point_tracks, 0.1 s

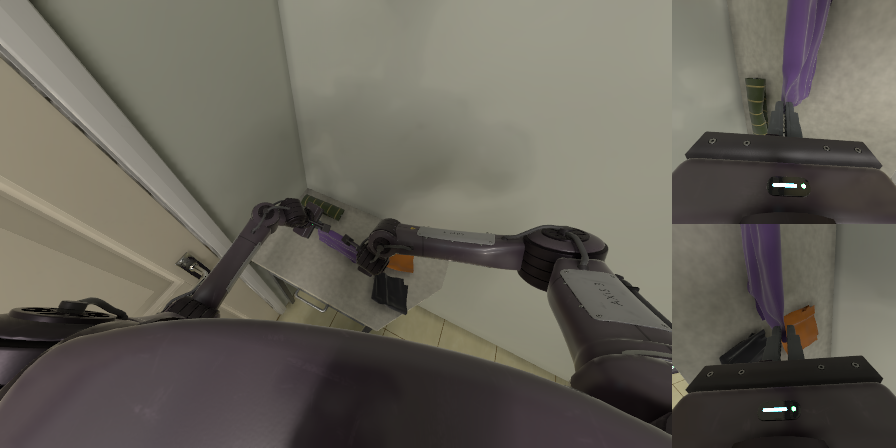R 127 106 762, 17 10 98, 48 -88 0, 8. L -62 4 828, 30 17 94, -48 87 0, 2. Base. Head 9 57. Camera 1631, 0 -54 -84
0: (372.0, 255.8, 0.645)
1: (370.4, 257.9, 0.762)
2: (374.4, 250.6, 0.762)
10: (304.5, 217.8, 0.715)
11: (316.9, 226.6, 0.828)
12: (319.8, 221.5, 0.828)
base: (0.000, 0.000, 0.000)
head: (0.152, 0.998)

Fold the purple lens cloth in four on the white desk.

0: (372.0, 255.7, 0.645)
1: (370.7, 257.4, 0.762)
2: (374.2, 251.0, 0.762)
10: (304.4, 217.9, 0.715)
11: (316.9, 226.5, 0.828)
12: (319.6, 221.7, 0.828)
